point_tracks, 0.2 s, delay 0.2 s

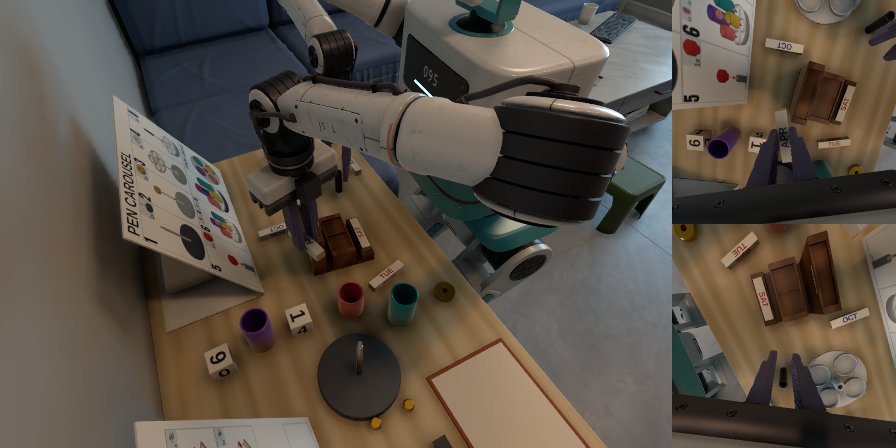R 4 -108 791, 4 66 75, -99 -6 11, 23. L -54 24 641, 5 67 74, 75 -51 41, 17. Base. Camera 1404, -4 -66 -75
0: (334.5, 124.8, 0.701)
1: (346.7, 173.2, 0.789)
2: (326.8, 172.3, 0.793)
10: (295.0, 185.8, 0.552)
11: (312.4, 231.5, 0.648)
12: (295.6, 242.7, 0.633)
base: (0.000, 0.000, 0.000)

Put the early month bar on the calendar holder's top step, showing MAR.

0: (313.3, 97.0, 0.763)
1: (325.2, 146.9, 0.846)
2: (309.6, 141.6, 0.861)
10: (299.0, 155.8, 0.600)
11: (314.0, 206.0, 0.691)
12: (299.0, 210.0, 0.685)
